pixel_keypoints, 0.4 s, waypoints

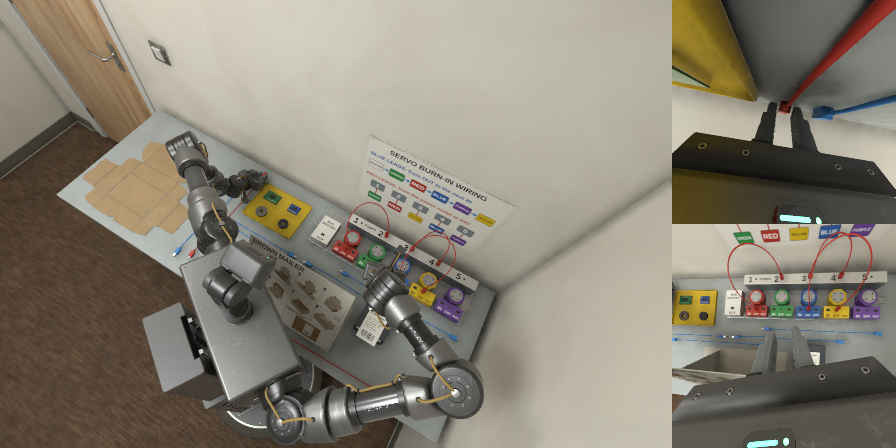R 144 133 1103, 11 -8 99, 96 28 -9, 21. L -338 -224 1676, 38 -34 86, -86 -47 20, 21. Base. Camera 1404, 6 -48 -88

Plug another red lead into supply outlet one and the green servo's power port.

R547577500538560501554568500 L411435499425424498428427500
